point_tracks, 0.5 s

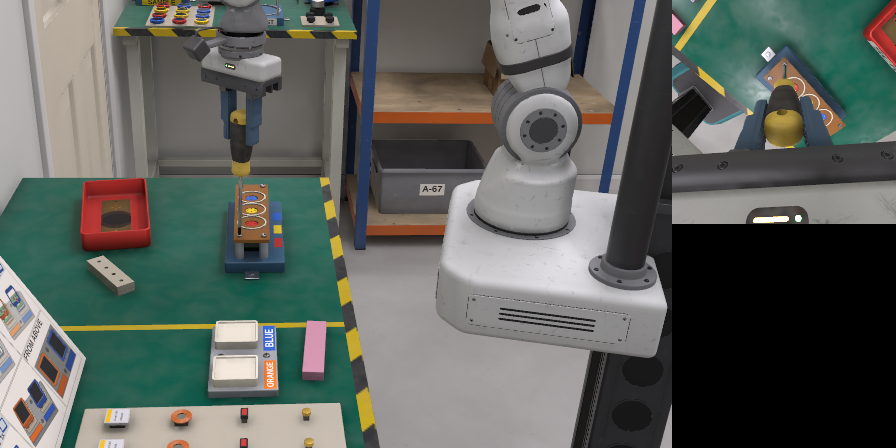R -139 -134 1284, -5 89 45, -84 -28 47, 31. Base. Camera 691, 4 -89 -45
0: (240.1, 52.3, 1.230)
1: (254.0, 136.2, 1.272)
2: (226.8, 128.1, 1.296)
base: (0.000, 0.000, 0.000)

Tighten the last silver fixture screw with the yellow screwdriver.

0: (240.0, 50.4, 1.225)
1: (241.6, 133.1, 1.271)
2: (239.1, 128.2, 1.288)
